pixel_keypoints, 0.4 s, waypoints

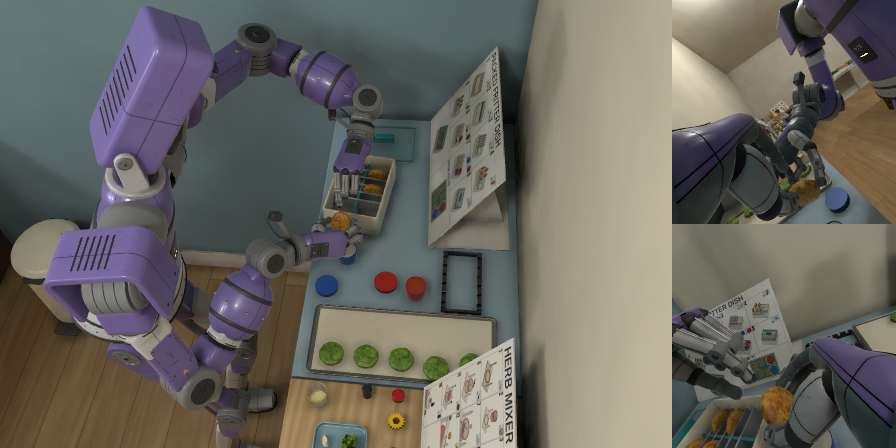R 11 -1 1561, 27 -39 88, 96 18 -22, 42, tips 16 17 124, 24 73 125, 6 75 125, -10 42 57. L 15 -57 1546, -7 90 42, 27 -39 88, 15, tips 15 -25 124, 15 -68 125, 7 -43 74, -10 -40 66. Base. Camera 1395, -8 -58 -81

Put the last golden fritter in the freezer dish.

R489513493494478493514483495t501507499i500497499m500497499r500500500 L510385500508457499504464502t500499500i500500500m500500499r500500500 B500500500
